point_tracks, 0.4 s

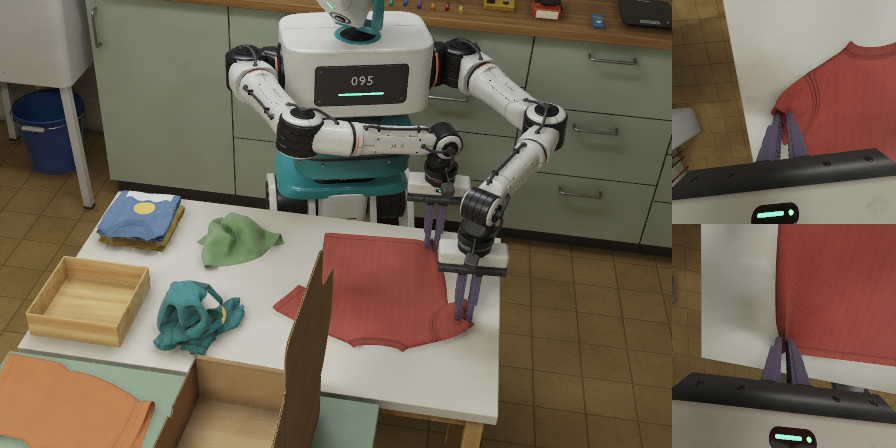R 212 39 1937, -3 81 59, -100 -8 5, 9. L 254 178 1750, -4 81 59, -100 -8 5, 11. Base. Camera 1184, 3 -81 -59
0: (436.5, 195.9, 1.866)
1: (437.5, 241.3, 1.936)
2: (424.4, 240.2, 1.938)
10: (470.2, 265.2, 1.679)
11: (454.8, 311.5, 1.751)
12: (470.3, 312.8, 1.749)
base: (0.000, 0.000, 0.000)

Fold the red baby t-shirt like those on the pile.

0: (434.2, 197.1, 1.868)
1: (434.1, 242.3, 1.939)
2: (423.4, 241.4, 1.940)
10: (467.0, 266.4, 1.681)
11: (453.6, 312.7, 1.753)
12: (465.4, 313.8, 1.751)
